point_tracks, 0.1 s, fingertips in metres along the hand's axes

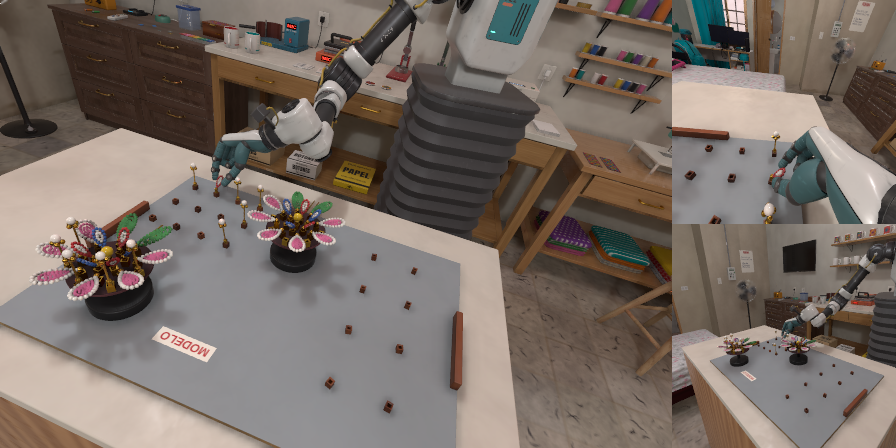R -258 -105 766, -48 86 18, -80 -51 31, 4, tips 15 34 125, 16 62 126, 7 44 71, -10 40 63, -21 40 57. Base. Camera 475, 16 -78 -60
0: (243.5, 128.0, 0.744)
1: (224.2, 178.9, 0.762)
2: (216.9, 173.9, 0.770)
3 thumb: (0.015, 0.034, 0.125)
4 index: (0.016, 0.062, 0.126)
5 middle: (0.007, 0.044, 0.071)
6 ring: (-0.010, 0.040, 0.063)
7 little: (-0.021, 0.040, 0.057)
base: (0.000, 0.000, 0.000)

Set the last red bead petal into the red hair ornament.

0: (243.5, 127.0, 0.743)
1: (223.6, 177.6, 0.761)
2: (217.4, 173.4, 0.768)
3 thumb: (0.015, 0.038, 0.124)
4 index: (0.016, 0.058, 0.125)
5 middle: (0.006, 0.043, 0.071)
7 little: (-0.021, 0.039, 0.057)
